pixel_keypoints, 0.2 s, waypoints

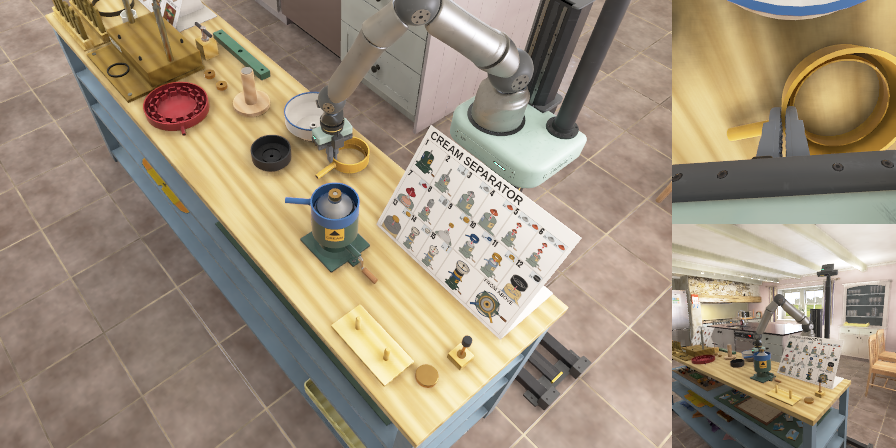R -11 -202 1669, 0 60 80, 88 -37 29, 3. Base. Camera 2049, 0 -60 -80

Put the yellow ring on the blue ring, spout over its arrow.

R495347488493393490498390488 B500500500
